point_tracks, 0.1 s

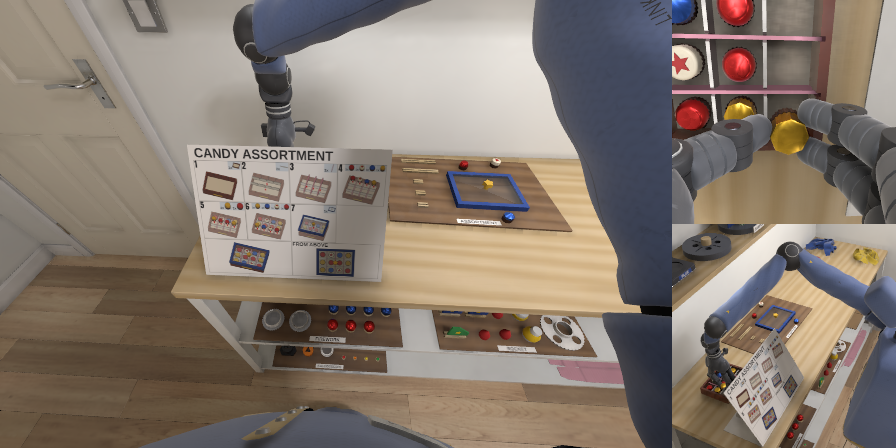R -139 -138 757, 0 72 69, -8 69 -72, 17, tips 0 -20 176, 15 19 178, -15 21 178. Base. Camera 554, 0 -67 -75
0: (281.5, 136.2, 0.674)
1: (288.7, 172.1, 0.770)
2: (286.0, 179.2, 0.744)
3: (0.000, -0.020, 0.176)
4: (0.015, 0.019, 0.178)
5: (-0.015, 0.021, 0.178)
base: (0.000, 0.000, 0.000)

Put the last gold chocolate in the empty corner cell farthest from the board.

0: (280.9, 139.0, 0.679)
1: (287.1, 175.7, 0.770)
2: (285.6, 179.9, 0.753)
3: (0.000, -0.011, 0.173)
4: (0.015, 0.012, 0.176)
5: (-0.015, 0.014, 0.176)
